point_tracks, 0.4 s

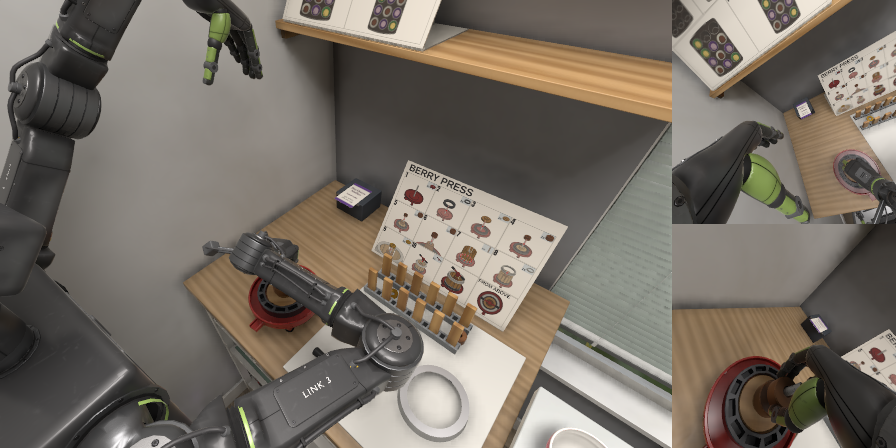R -143 120 825, 3 71 70, 20 -69 70, 38, tips 14 19 124, 23 70 125, 5 74 125, -10 43 56, -22 42 51. L -183 -268 595, -8 85 53, -50 42 -76, 96, tips 15 12 123, 21 -106 124, 4 -106 125, -13 -107 122, -28 -104 102. Base. Camera 1651, -2 -72 -69
0: (269.2, 238.4, 0.741)
1: (273.7, 280.7, 0.805)
2: (281.2, 262.2, 0.846)
3: (0.014, 0.019, 0.124)
4: (0.023, 0.070, 0.125)
5: (0.005, 0.074, 0.125)
6: (-0.010, 0.043, 0.056)
7: (-0.022, 0.042, 0.051)
10: (227.3, -7.4, 0.532)
11: (207.8, 76.6, 0.551)
12: (255.3, 71.2, 0.639)
13: (0.015, 0.012, 0.123)
14: (0.021, -0.106, 0.124)
15: (0.004, -0.106, 0.125)
16: (-0.013, -0.107, 0.122)
17: (-0.028, -0.104, 0.102)
base: (0.000, 0.000, 0.000)

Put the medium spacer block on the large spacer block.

0: (270.3, 244.0, 0.753)
1: (275.6, 282.7, 0.822)
2: (281.1, 268.9, 0.852)
3: (0.015, 0.035, 0.120)
4: (0.022, 0.065, 0.124)
5: (0.006, 0.064, 0.122)
7: (-0.021, 0.041, 0.051)
10: (227.0, -7.4, 0.532)
11: (207.6, 76.6, 0.551)
12: (255.1, 71.2, 0.639)
